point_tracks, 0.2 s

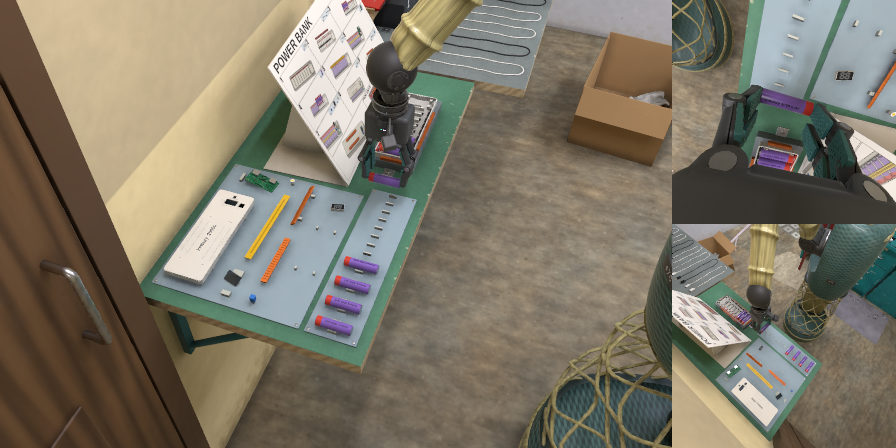R 100 -108 1239, 3 68 74, -93 -25 26, 64. Camera 926, -3 -67 -74
0: (388.6, 118.8, 1.150)
1: (407.0, 172.7, 1.228)
2: (366.1, 163.1, 1.250)

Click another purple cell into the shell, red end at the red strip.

0: (394.8, 100.4, 1.185)
1: (410.0, 153.2, 1.264)
2: (374.7, 145.1, 1.284)
